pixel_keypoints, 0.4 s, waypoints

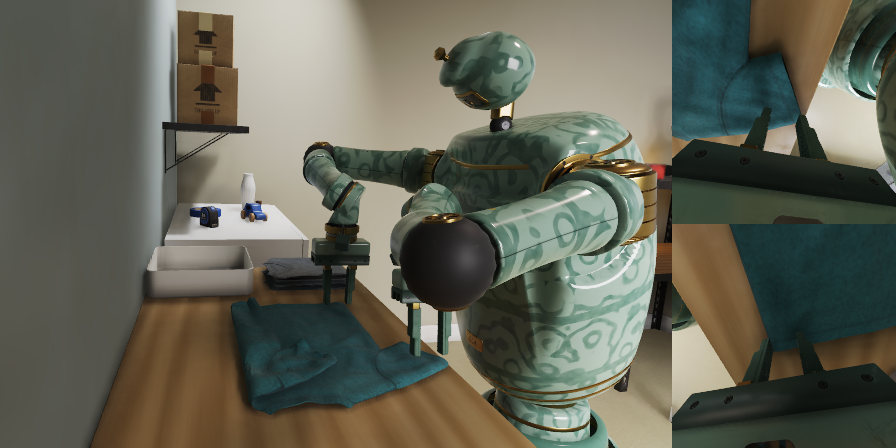R 3 150 1018, -6 99 16, -97 -2 -25, 34. L 145 191 777, -1 100 3, 97 0 24, 36. Base. Camera 337, 5 -99 -16

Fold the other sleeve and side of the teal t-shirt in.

R503529501 L592577500
